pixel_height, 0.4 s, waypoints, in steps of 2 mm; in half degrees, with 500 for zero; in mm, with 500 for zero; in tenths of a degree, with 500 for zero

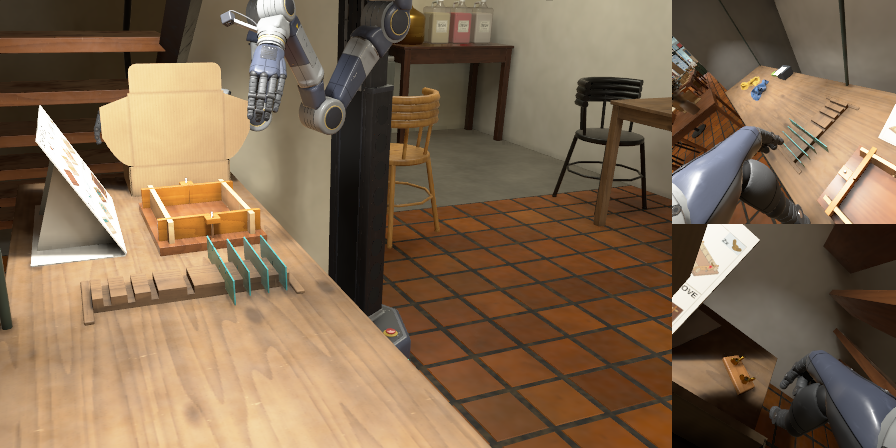R -665 451 1923, -26 96 -11, -88 -29 -37, 15, tips 15 25 125, 15 68 125, 6 44 74, -10 40 66, -21 39 59. L -170 257 1435, -16 99 1, -7 -2 100, 96, tips 15 12 123, 21 -106 124, 4 -106 125, -13 -107 122, -28 -104 102. Base. Camera 1328, 1 34 94, 100 -3 0

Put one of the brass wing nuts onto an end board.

R091153422517456484501t500500500i500500500m500500500r500501500l500501500 L254108536 B500500500
